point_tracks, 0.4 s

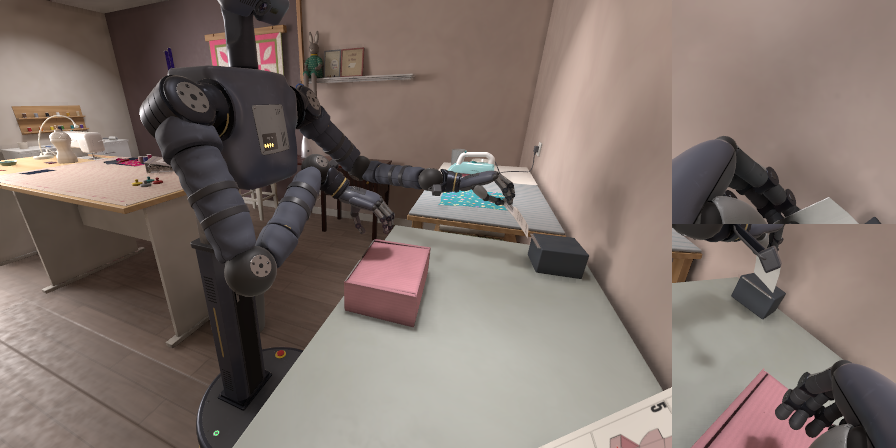R 103 9 826, 26 87 42, 95 -15 -28, 50, tips 15 15 124, 21 79 125, 4 79 126, -12 79 121, -28 82 109. L 486 -64 870, 72 69 -6, -55 62 56, 0, tips 15 -42 123, 21 -52 125, 4 -53 124, -13 -47 121, -28 -51 110. Base. Camera 1316, -1 -93 -37
0: (363.1, 185.6, 0.775)
1: (360.5, 228.4, 0.836)
2: (385.8, 224.6, 0.817)
3: (0.015, 0.015, 0.124)
4: (0.021, 0.079, 0.125)
5: (0.004, 0.079, 0.126)
6: (-0.012, 0.079, 0.121)
7: (-0.028, 0.082, 0.109)
10: (474.2, 172.1, 0.877)
11: (502.9, 203.0, 0.876)
12: (508.9, 198.3, 0.865)
13: (0.015, -0.042, 0.123)
14: (0.021, -0.052, 0.125)
15: (0.004, -0.053, 0.124)
16: (-0.013, -0.047, 0.121)
17: (-0.028, -0.051, 0.110)
base: (0.000, 0.000, 0.000)

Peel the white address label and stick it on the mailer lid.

0: (362.8, 185.5, 0.776)
1: (360.3, 228.2, 0.836)
2: (385.6, 224.4, 0.817)
6: (-0.012, 0.080, 0.122)
7: (-0.027, 0.082, 0.109)
10: (456.5, 149.2, 0.838)
11: (476.7, 187.7, 0.848)
12: (483.5, 184.4, 0.833)
13: (0.016, -0.057, 0.117)
14: (0.020, -0.042, 0.121)
15: (0.004, -0.048, 0.121)
17: (-0.028, -0.052, 0.110)
